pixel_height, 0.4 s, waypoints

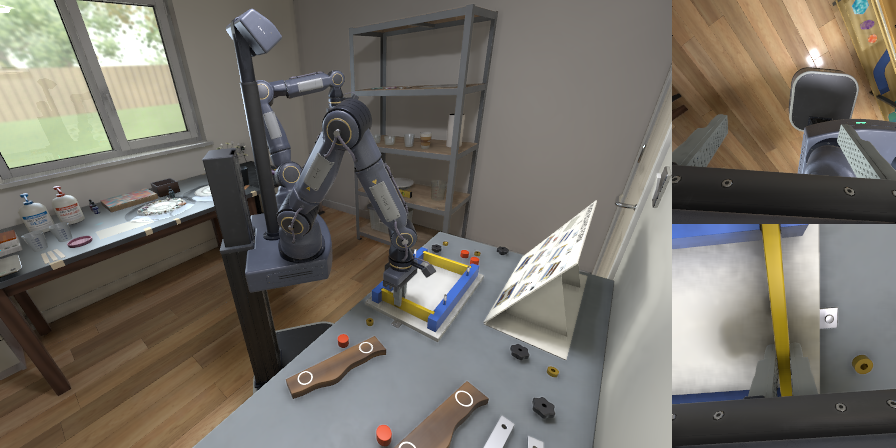R 150 608 700, 0 100 0, -67 0 -75, 11. L -4 239 1402, 0 100 0, 21 0 -98, 110. Base. Camera 653, -3 44 90, 100 6 0

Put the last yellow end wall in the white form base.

R399299044500500500514 L337133414 B500500500
